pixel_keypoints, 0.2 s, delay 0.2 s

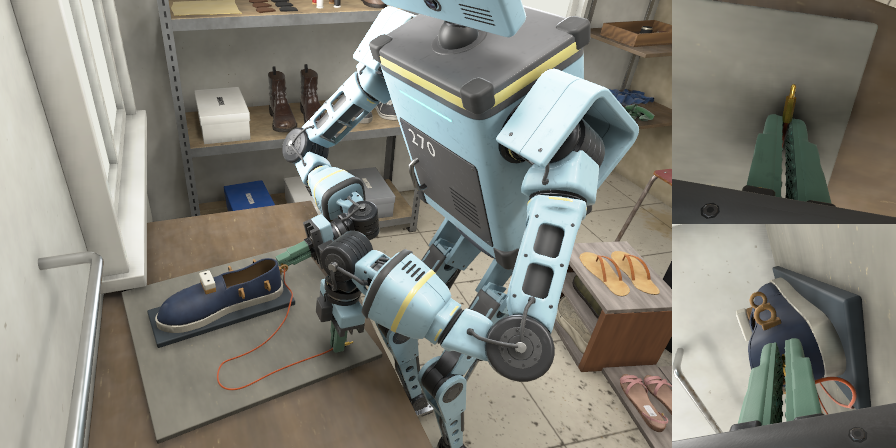R -116 81 1141, -87 42 -26, 18 76 62, 5. L 3 230 1007, -8 84 53, 35 52 -78, 5. Base. Camera 784, 2 -83 -56

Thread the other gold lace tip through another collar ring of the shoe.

R483488531445532518447540515 L518579502496663480497655479 B500500500
